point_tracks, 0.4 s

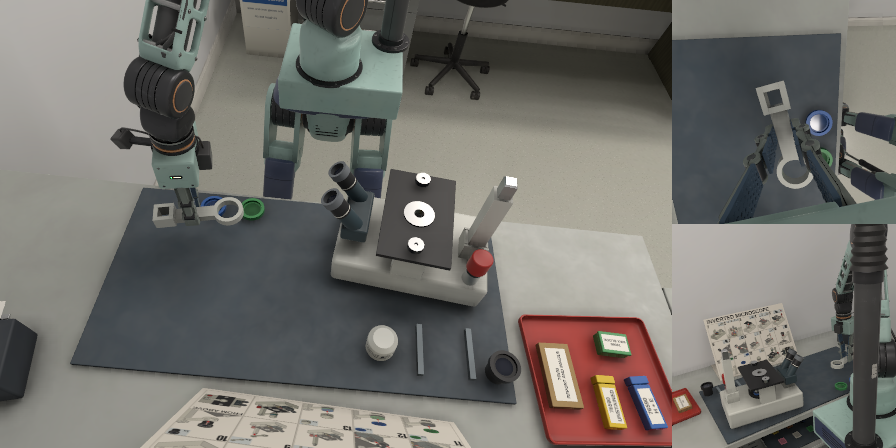R -268 -27 803, -13 55 83, -15 -84 53, 23. Base. Camera 767, 5 -56 -83
0: (179.8, 166.1, 0.704)
1: (190.4, 218.1, 0.792)
2: (190.9, 199.1, 0.815)
base: (0.000, 0.000, 0.000)

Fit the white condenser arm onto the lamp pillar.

0: (223.4, 138.9, 0.643)
1: (236.7, 195.5, 0.736)
2: (226.0, 182.9, 0.748)
